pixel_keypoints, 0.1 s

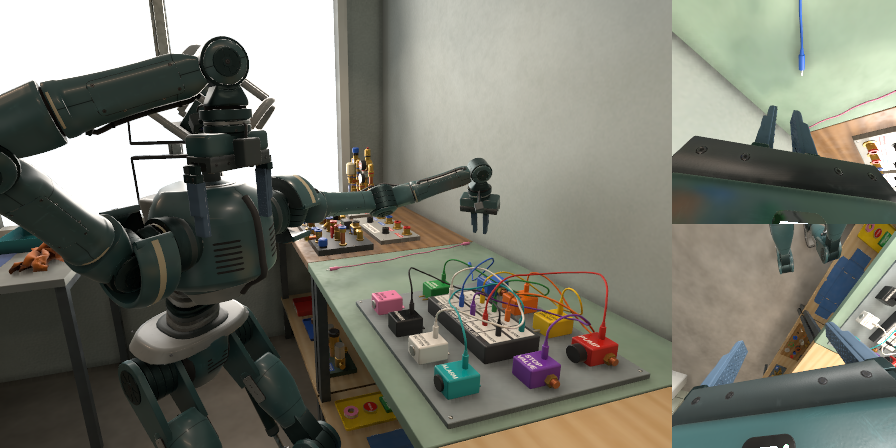R -144 -9 612, 3 96 27, 55 -24 80, 110. L 462 16 1357, 19 83 52, -85 -12 51, 20. Base. Camera 519, -3 -96 -27

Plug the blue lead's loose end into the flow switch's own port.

R392363500 L641464508636511508647513508 B500500500
